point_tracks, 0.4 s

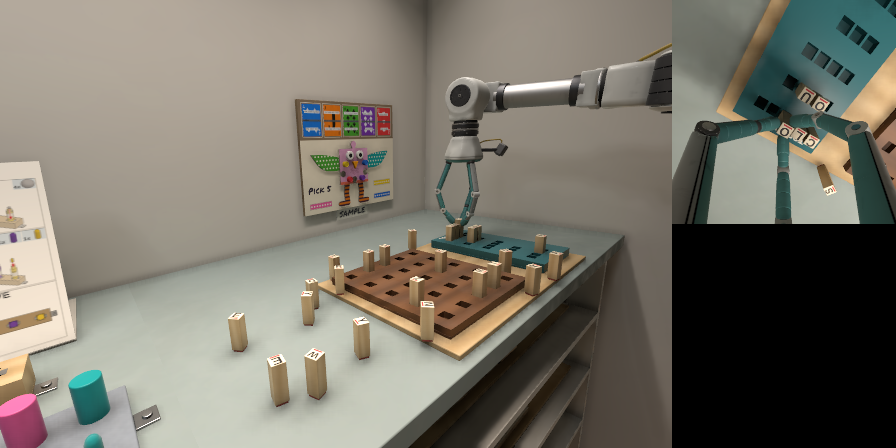R 311 -10 801, 3 97 23, -76 17 -63, 14, tips 0 -12 199, 13 7 199, -13 6 199. Base. Camera 258, -5 -97 -23
0: (461.6, 170.6, 0.774)
1: (462.2, 217.8, 0.812)
2: (455.2, 220.0, 0.791)
3: (0.000, -0.012, 0.199)
4: (0.013, 0.007, 0.199)
5: (-0.013, 0.006, 0.199)
base: (0.000, 0.000, 0.000)

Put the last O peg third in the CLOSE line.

0: (461.5, 175.0, 0.776)
1: (460.7, 222.4, 0.810)
2: (456.6, 223.7, 0.797)
3: (0.000, -0.011, 0.199)
4: (0.008, 0.005, 0.198)
5: (-0.007, 0.004, 0.198)
